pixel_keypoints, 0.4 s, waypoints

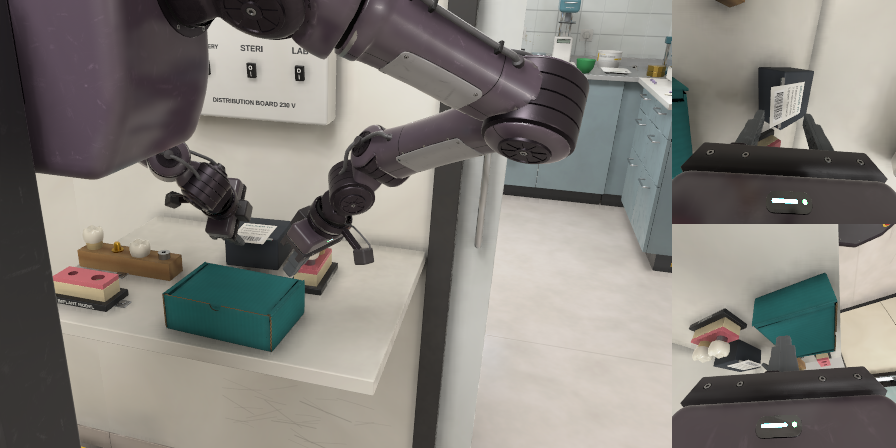R -76 75 1052, -47 62 62, -60 28 -75, 0. L -192 3 1237, 15 32 93, 15 -94 30, 56. Base. Camera 582, 2 -93 -37

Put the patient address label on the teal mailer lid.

R487499500 L393480528415484525407535526 B500500500
